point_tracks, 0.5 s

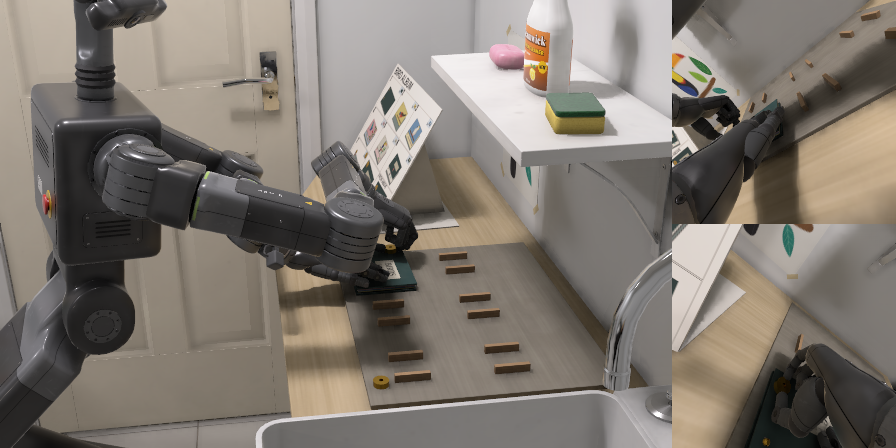R 109 58 1760, 3 92 40, 100 -5 3, 10, tips 16 30 107, 18 63 108, 7 45 62, -10 43 56, -22 42 51. L 0 147 1650, 25 87 43, -94 32 -11, 30, tips 56 -104 74, 26 -144 97, 4 -153 102, -18 -145 97, -40 -123 85. Base. Camera 1560, -3 -92 -40
0: (389.7, 195.9, 1.712)
1: (382.6, 252.6, 1.759)
2: (397.6, 251.9, 1.760)
3: (0.016, 0.030, 0.107)
4: (0.018, 0.063, 0.108)
5: (0.007, 0.045, 0.062)
6: (-0.010, 0.043, 0.056)
7: (-0.022, 0.042, 0.051)
10: (318.5, 247.1, 1.599)
11: (322.3, 307.0, 1.648)
12: (347.5, 298.1, 1.653)
13: (0.056, -0.104, 0.074)
14: (0.026, -0.144, 0.097)
15: (0.004, -0.153, 0.102)
16: (-0.018, -0.145, 0.097)
17: (-0.040, -0.123, 0.085)
base: (0.000, 0.000, 0.000)

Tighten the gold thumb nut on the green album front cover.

0: (391.0, 194.6, 1.714)
1: (386.0, 254.5, 1.748)
2: (396.4, 247.4, 1.776)
3: (0.016, 0.022, 0.107)
4: (0.016, 0.071, 0.108)
5: (0.007, 0.044, 0.065)
6: (-0.010, 0.041, 0.058)
7: (-0.022, 0.041, 0.053)
10: (321.1, 250.9, 1.604)
11: (324.3, 309.9, 1.652)
12: (342.1, 304.9, 1.657)
13: (0.056, -0.103, 0.074)
15: (0.005, -0.129, 0.122)
17: (-0.040, -0.122, 0.086)
